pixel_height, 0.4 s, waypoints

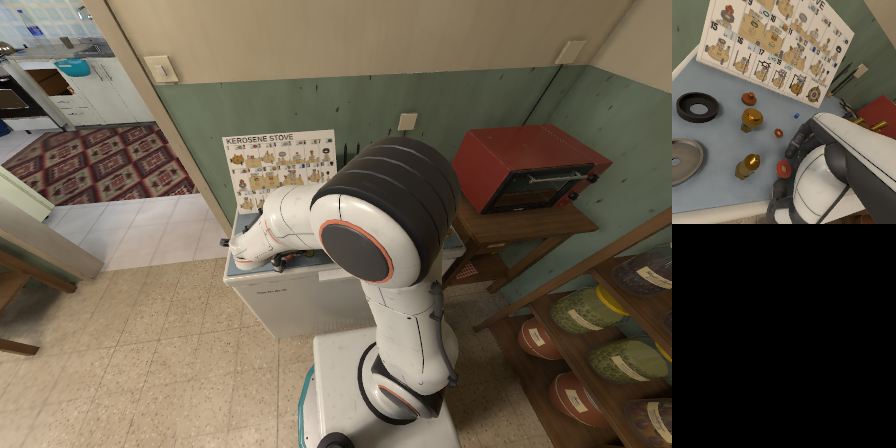R -167 694 425, 0 100 0, 37 0 93, 25, tips 24 34 155, 24 99 156, 9 62 106, -14 57 94, -30 55 85. Base. Head -8 50. Camera 708, 0 77 64, 100 0 0

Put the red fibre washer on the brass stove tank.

R289257008500500500499t500500500i500500500m500500500r500500500l500500500 B500500500
